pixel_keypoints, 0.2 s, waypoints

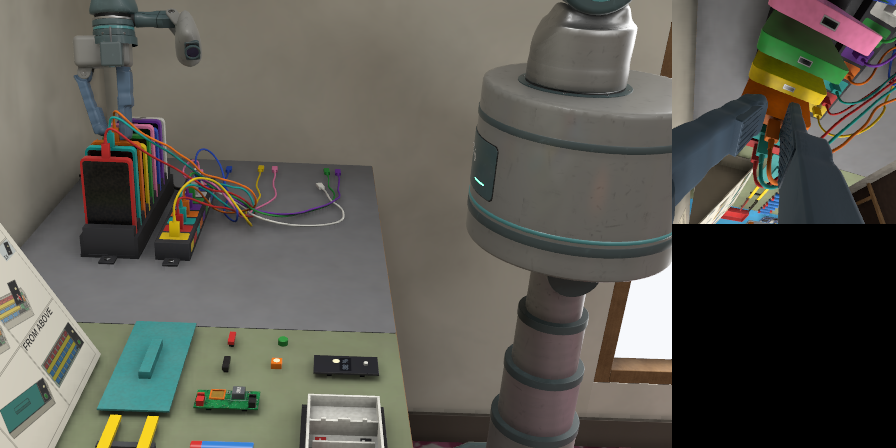R -340 -144 1195, 3 99 12, 99 -5 12, 17. Base. Camera 539, 4 -91 -40

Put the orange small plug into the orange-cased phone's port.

R279226493272343494296342494 B500500500
